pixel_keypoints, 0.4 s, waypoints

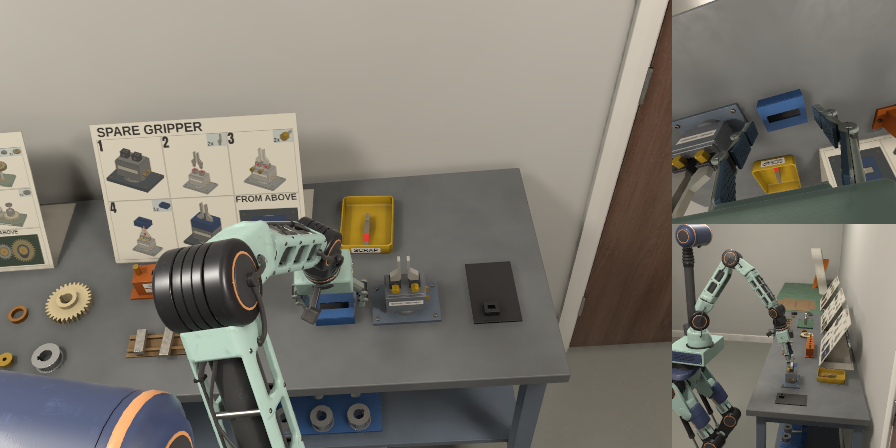R -6 143 1320, 10 40 91, -99 6 8, 93. Camera 2002, -10 -65 -75

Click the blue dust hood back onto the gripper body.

R491591519524618517470623517
